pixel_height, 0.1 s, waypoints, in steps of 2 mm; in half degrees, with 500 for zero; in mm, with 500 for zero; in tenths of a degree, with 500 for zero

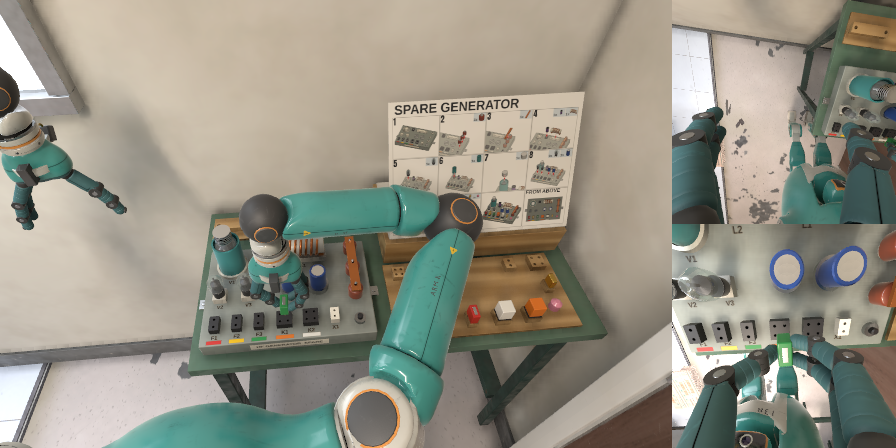R -106 676 400, 2 100 0, 100 -2 10, 9, tips 0 -13 144, 12 14 146, -12 14 146. L -461 512 480, 0 100 0, 99 0 17, 126, tips 0 75 145, 12 -74 147, -12 -74 147. Base. Camera 1621, -1 75 66, 100 1 0

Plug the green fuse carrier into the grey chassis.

R254303467500500501491t500530481i500476489m500477489 L073211555500500500500 B500500500
